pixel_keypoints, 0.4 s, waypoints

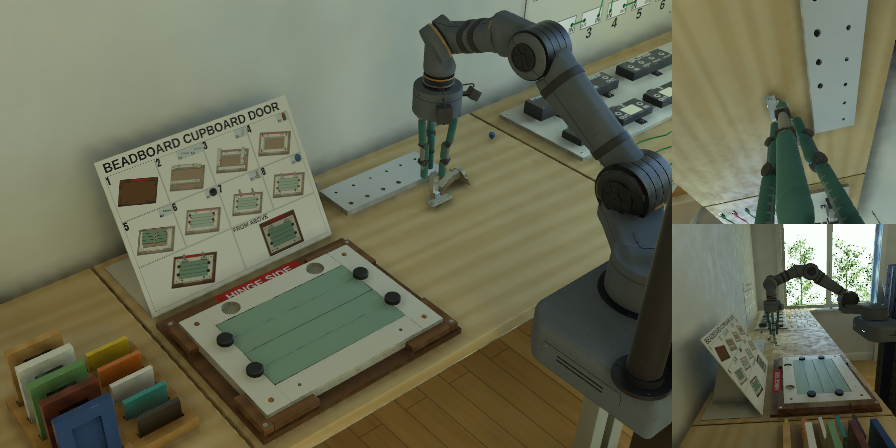R 205 -119 1967, 0 82 58, -93 -22 30, 29. Base. Camera 1906, 0 -82 -58

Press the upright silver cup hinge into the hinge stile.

R598357507604433506582426506 B500500500
